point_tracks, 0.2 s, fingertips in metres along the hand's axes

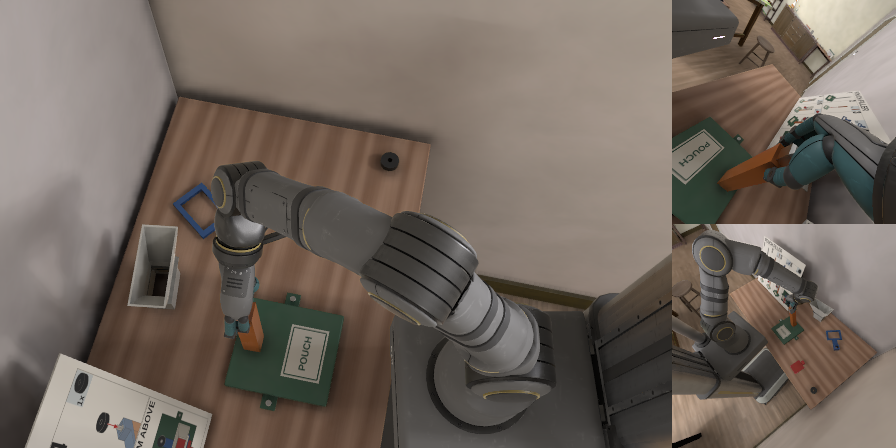R -130 129 1007, -3 40 91, -19 90 -40, 24, tips 12 18 105, 18 55 106, 3 55 106. Base. Camera 1166, 3 -40 -91
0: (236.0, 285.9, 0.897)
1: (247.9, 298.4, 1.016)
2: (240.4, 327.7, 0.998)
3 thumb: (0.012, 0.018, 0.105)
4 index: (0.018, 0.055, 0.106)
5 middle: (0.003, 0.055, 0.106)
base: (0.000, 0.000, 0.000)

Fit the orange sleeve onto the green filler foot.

0: (235.9, 286.0, 0.898)
1: (248.1, 297.8, 1.017)
2: (240.2, 328.4, 0.999)
4 index: (0.018, 0.057, 0.106)
5 middle: (0.003, 0.057, 0.106)
